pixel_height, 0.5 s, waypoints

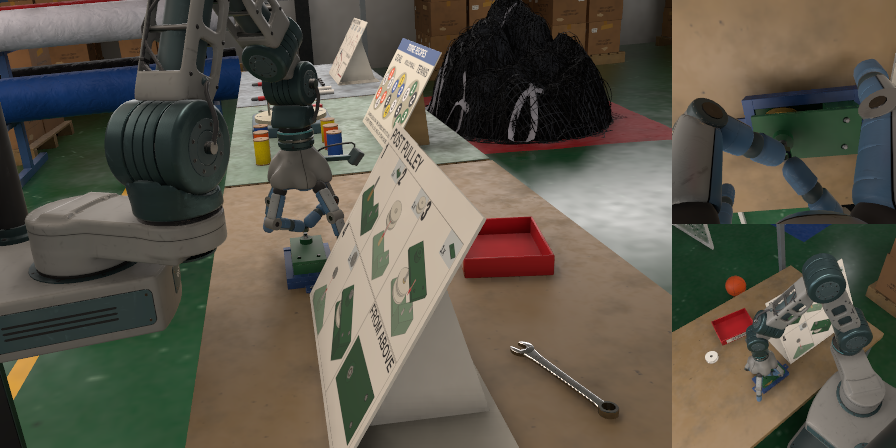R -85 417 1079, 0 100 0, -70 0 -72, 5, tips 0 -12 127, 98 0 156, 0 12 127, -98 0 155. Base. Camera 471, -3 35 94, 100 8 0

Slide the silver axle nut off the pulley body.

R307253036500494500495t500502499i500500500m500496496r500500500 B500500500
